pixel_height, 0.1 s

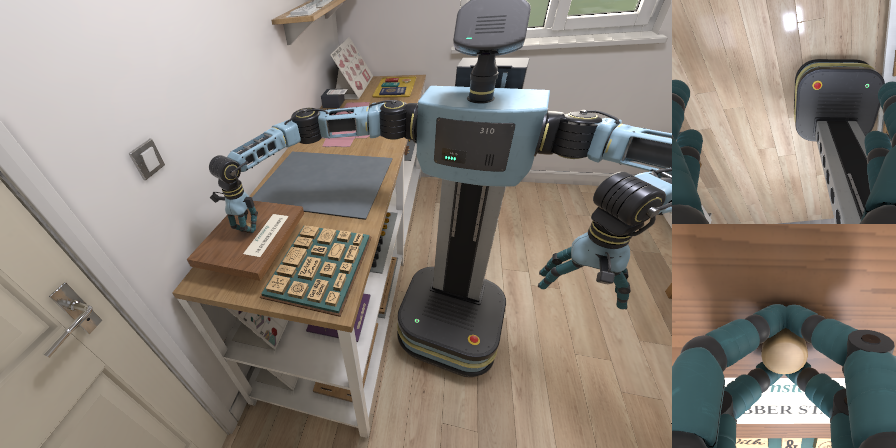R -374 678 841, 0 100 0, 29 0 96, 0, tips 19 -4 131, 19 6 131, -19 5 131, -19 -5 130. L 426 596 447, 0 100 0, -89 0 46, 112, tips 19 66 131, 19 -66 131, -19 -66 131, -19 66 131. Base. Camera 777, -8 64 77, 99 12 0

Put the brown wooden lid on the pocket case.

R261230101500501500500t500520488i500470480m500469479r500529481 L581285181500500500500 B500500500
